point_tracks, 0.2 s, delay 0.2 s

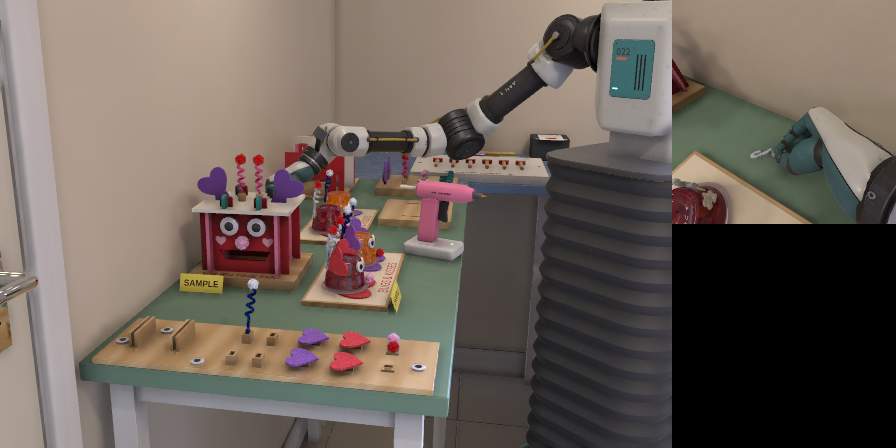R -125 -15 1614, -5 96 -26, -100 -3 5, 0, tips 15 40 123, 17 52 125, 6 45 66, -10 42 59, -21 40 53. Base. Camera 434, 0 -96 -27
0: (282.8, 165.6, 1.646)
1: (283.7, 216.3, 1.614)
2: (274.8, 216.0, 1.615)
3: (0.015, 0.040, 0.123)
4: (0.017, 0.052, 0.125)
5: (0.006, 0.045, 0.066)
6: (-0.010, 0.042, 0.059)
7: (-0.021, 0.040, 0.053)
base: (0.000, 0.000, 0.000)

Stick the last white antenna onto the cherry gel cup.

0: (282.3, 165.8, 1.646)
1: (283.3, 216.6, 1.614)
2: (274.4, 216.3, 1.615)
3: (0.015, 0.044, 0.122)
4: (0.017, 0.048, 0.124)
5: (0.006, 0.045, 0.067)
